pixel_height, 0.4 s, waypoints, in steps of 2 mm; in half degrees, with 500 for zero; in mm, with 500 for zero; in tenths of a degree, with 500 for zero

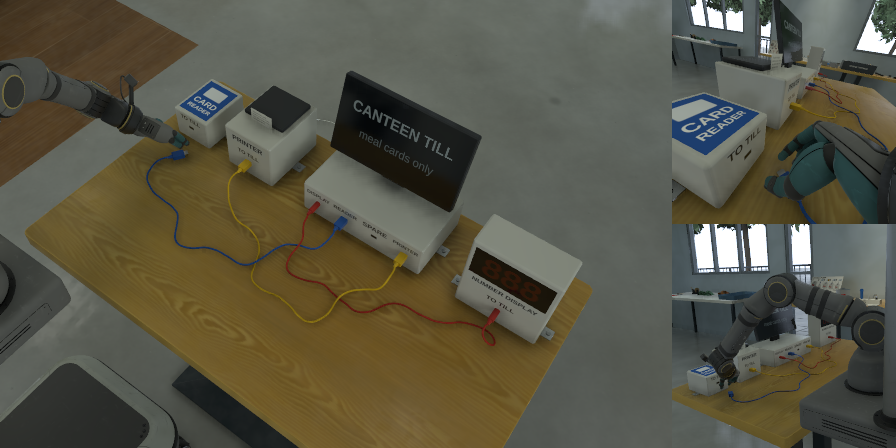R -317 1120 1085, 33 82 47, 82 0 -57, 15, tips 12 20 104, 13 58 105, 6 37 60. Base. Camera 1913, 3 80 60, 100 -4 0

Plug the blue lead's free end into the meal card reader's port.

R163136416500500500512t501492500i500508500m499500502
